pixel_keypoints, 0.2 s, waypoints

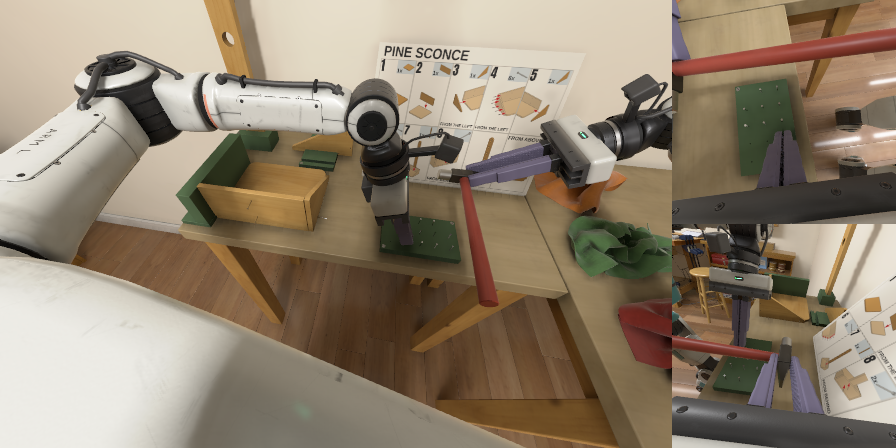R 274 -98 447, -85 19 49, 18 -78 60, 21. L 141 26 455, 37 63 68, -19 77 -61, 2. Base. Head 20 52. Camera 415, 0 -62 -79

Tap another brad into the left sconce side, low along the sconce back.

R716394499637430512635420485 L558444468570516479570506471 B500500500 E499500
